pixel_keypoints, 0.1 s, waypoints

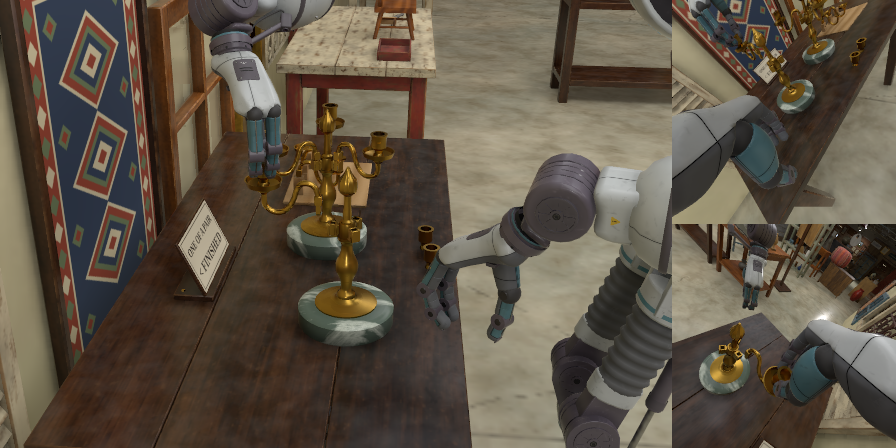R -115 -97 1283, 2 88 47, 30 44 -85, 16, tips 22 37 153, 29 78 155, 5 69 154. L 188 133 1141, 0 90 43, 81 25 -53, 50, tips 21 -23 153, 30 -93 154, 6 -93 154. Camera 741, 1 -90 -43

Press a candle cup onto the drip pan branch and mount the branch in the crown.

R433299498435406493439413503t503527491i499479493m501491496 L640525500657653499610628501t500500500i500501500m500500501
